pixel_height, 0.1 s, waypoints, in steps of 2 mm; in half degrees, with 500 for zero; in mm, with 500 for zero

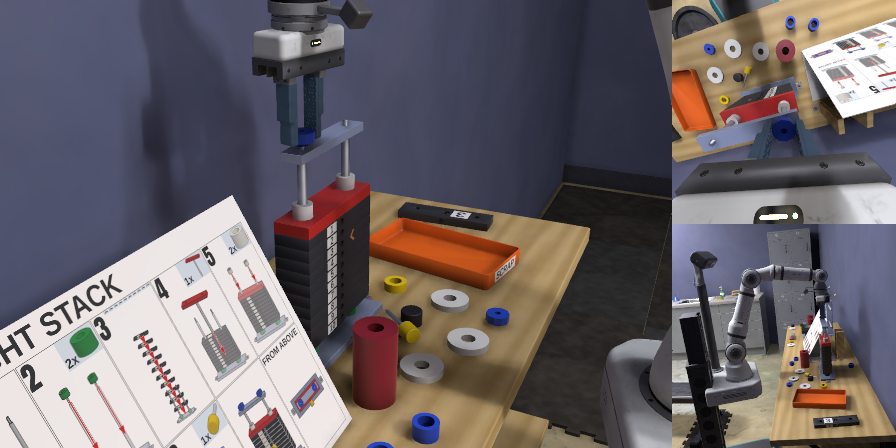R -43 240 857, -1 100 0, -61 0 -79, 33. Camera 1378, 0 39 92, 100 0 0

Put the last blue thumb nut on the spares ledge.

R299129570501392499467
